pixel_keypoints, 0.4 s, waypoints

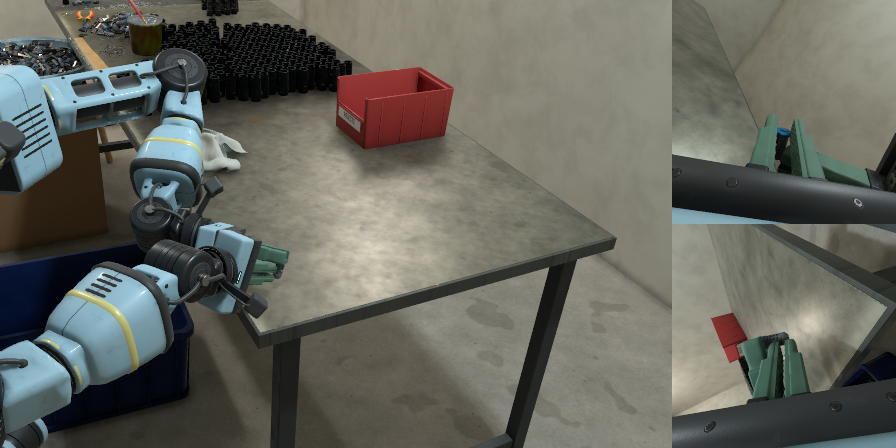R -108 75 1139, 46 7 89, -31 95 9, 4. L -88 50 1151, 97 23 -10, -12 6 -99, 15. Camera 735, 7 -85 -52

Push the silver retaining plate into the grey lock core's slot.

R385571496434559496429585497 L371520500442547507444546494
